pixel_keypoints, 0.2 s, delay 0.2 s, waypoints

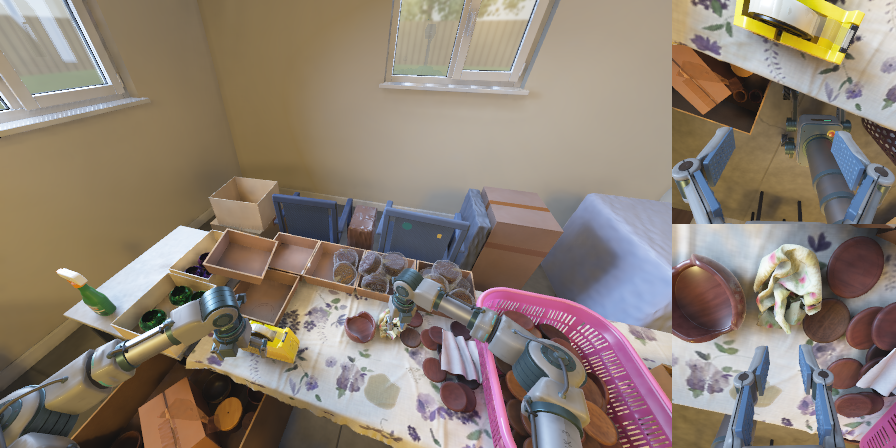R 203 340 814, 0 79 61, 100 -3 5, 32. L -245 348 643, 0 79 61, 100 -3 4, 96. Base. Head -3 37. Camera 1590, 0 -79 -61

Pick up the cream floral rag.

R564621507551652506567650506 L396658500430692500386695500 B500500500
